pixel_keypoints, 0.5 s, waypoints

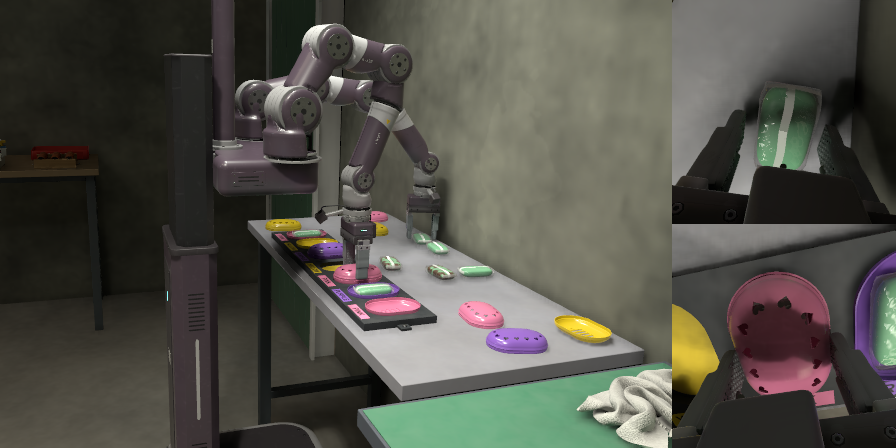R 46 109 1605, -3 97 23, 33 22 -92, 77. L 262 32 2020, -4 97 24, 100 2 5, 66. Base. Camera 520, 3 -97 -23

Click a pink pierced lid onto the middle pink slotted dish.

R520495500512559497524575503 L586459500597516500570516500 B500500500
